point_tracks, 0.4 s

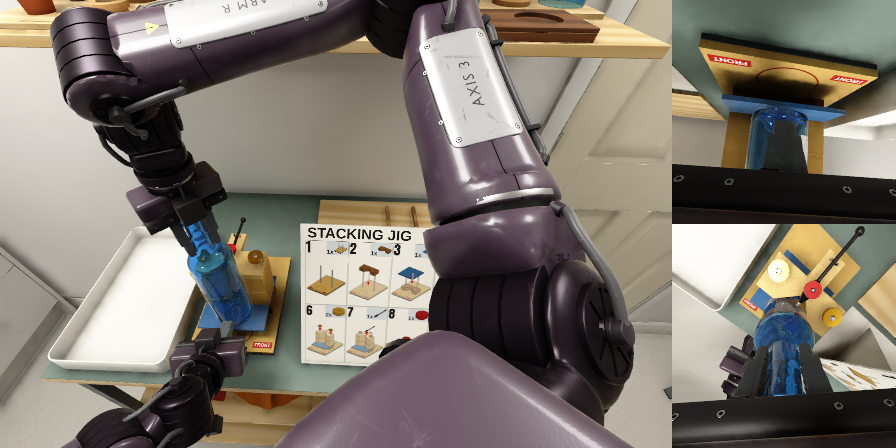R -216 28 494, 1 70 72, 75 -48 46, 31. L -215 205 604, -7 -18 98, -100 6 -6, 0. Base. Head -49 46. Camera 1513, 0 -69 -72
0: (171.9, 181.2, 0.409)
1: (185.6, 248.6, 0.483)
2: (215.5, 232.7, 0.506)
10: (204.7, 366.6, 0.486)
11: (220.4, 327.9, 0.603)
12: (230.8, 327.0, 0.604)
base: (0.000, 0.000, 0.000)
head: (-0.855, 0.802)

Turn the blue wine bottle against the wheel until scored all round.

0: (171.8, 178.8, 0.411)
1: (189.8, 244.0, 0.489)
2: (210.3, 231.9, 0.507)
10: (204.8, 365.1, 0.488)
11: (220.5, 326.6, 0.605)
12: (230.9, 325.8, 0.606)
